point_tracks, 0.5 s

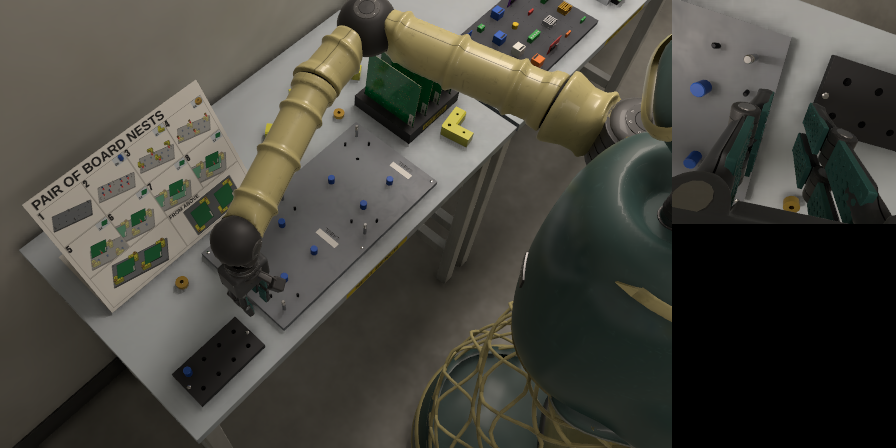R -169 145 1357, 0 50 86, -68 63 -36, 30. Base. Camera 1317, 0 -50 -86
0: (242.9, 269.0, 1.254)
1: (259.4, 287.3, 1.366)
2: (240.9, 304.3, 1.348)
base: (0.000, 0.000, 0.000)

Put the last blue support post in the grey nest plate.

0: (187.1, 320.5, 1.203)
1: (208.3, 335.3, 1.316)
2: (188.3, 353.5, 1.298)
